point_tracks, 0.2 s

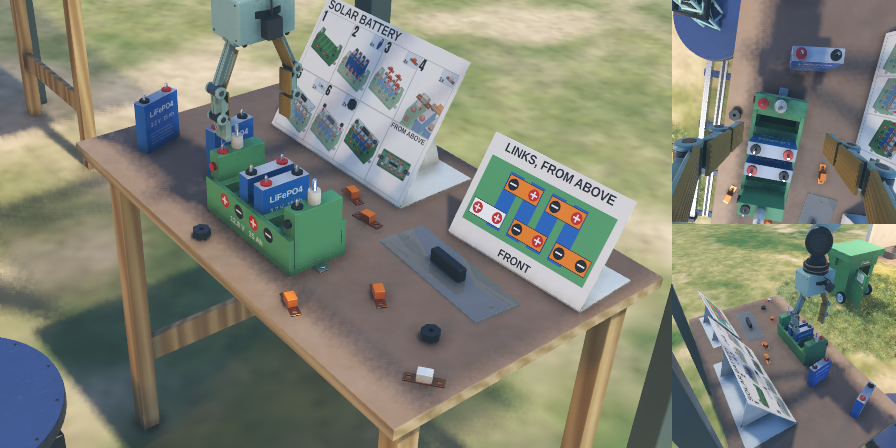R -142 -187 1722, -2 84 55, 75 -34 56, 126. Base. Camera 1787, 3 -83 -55
0: (253.4, 54.6, 1.656)
1: (221.2, 129.6, 1.681)
2: (287.2, 106.3, 1.762)
base: (0.000, 0.000, 0.000)

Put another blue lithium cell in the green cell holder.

0: (243.8, 47.7, 1.697)
1: (212.4, 120.9, 1.721)
2: (276.0, 98.2, 1.805)
